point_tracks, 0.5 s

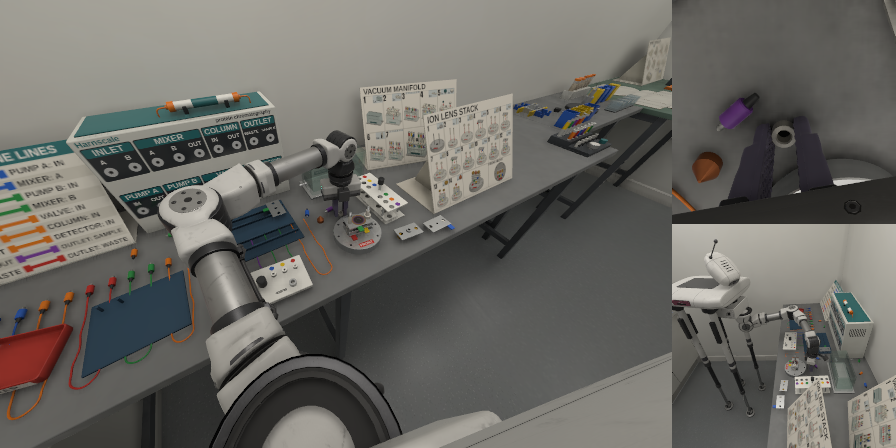R 14 -40 728, 0 70 72, 97 -18 17, 18. Base. Camera 505, 0 -70 -71
0: (339.5, 179.7, 0.643)
1: (333.5, 211.6, 0.725)
2: (344.7, 209.6, 0.732)
base: (0.000, 0.000, 0.000)

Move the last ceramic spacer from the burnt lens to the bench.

0: (339.4, 176.8, 0.636)
1: (331.1, 209.7, 0.717)
2: (347.0, 207.0, 0.726)
